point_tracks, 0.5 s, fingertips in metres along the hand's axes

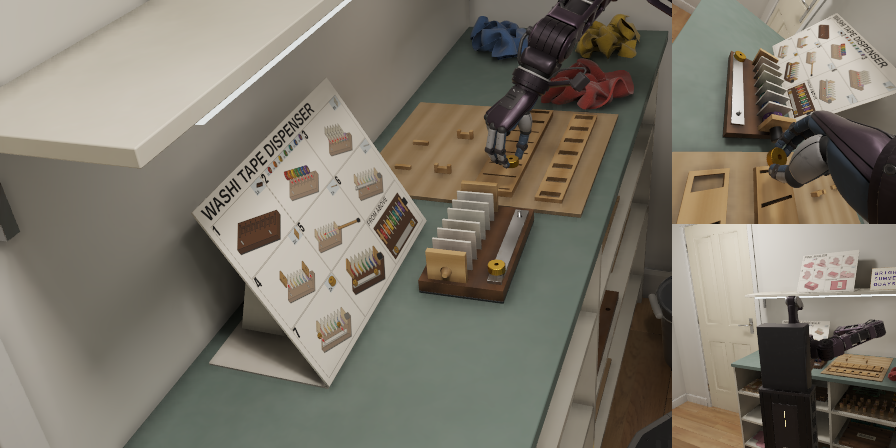R 297 -114 1420, 13 83 54, -87 36 -34, 18, tips 12 24 104, 20 55 105, 5 54 105, -8 36 47, -18 35 43. Base. Camera 785, -14 -84 -53
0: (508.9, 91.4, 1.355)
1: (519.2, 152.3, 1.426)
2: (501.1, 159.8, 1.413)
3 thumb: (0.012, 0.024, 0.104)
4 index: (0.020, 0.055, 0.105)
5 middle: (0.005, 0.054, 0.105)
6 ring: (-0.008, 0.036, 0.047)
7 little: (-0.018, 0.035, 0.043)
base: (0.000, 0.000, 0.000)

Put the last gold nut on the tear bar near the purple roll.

0: (516.3, 123.7, 1.280)
1: (522.6, 188.1, 1.349)
2: (511.1, 193.1, 1.341)
3 thumb: (0.013, 0.038, 0.100)
4 index: (0.019, 0.048, 0.103)
5 middle: (0.005, 0.046, 0.102)
6 ring: (-0.009, 0.035, 0.047)
